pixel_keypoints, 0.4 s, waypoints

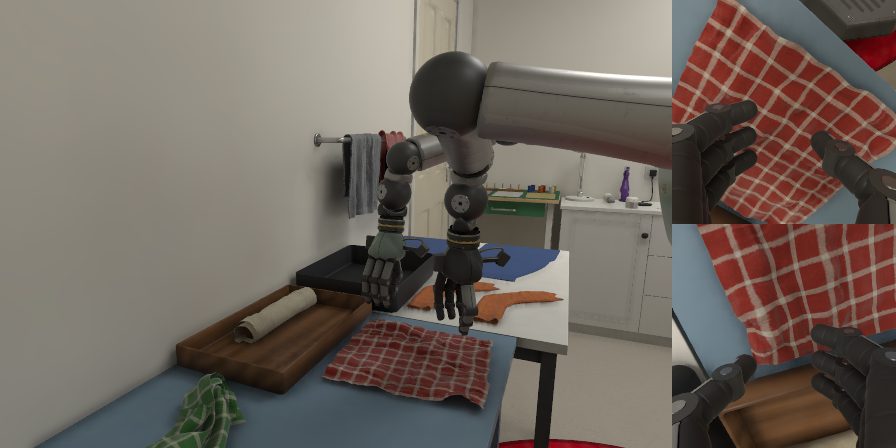R 110 163 1057, -8 99 7, -56 1 -83, 44, tips 0 -32 145, 23 30 147, 0 30 147, -23 30 147. L 235 182 903, 0 97 25, 12 25 -96, 44, tips 0 31 145, 23 -30 146, 0 -30 146, -23 -29 146. Camera 448, 0 -98 -19

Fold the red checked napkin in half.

R568527487575604486551608503t500500500i500500500m500500500r500501500 L598563443607668439583646441t500500500i500499500m500499500r500500500
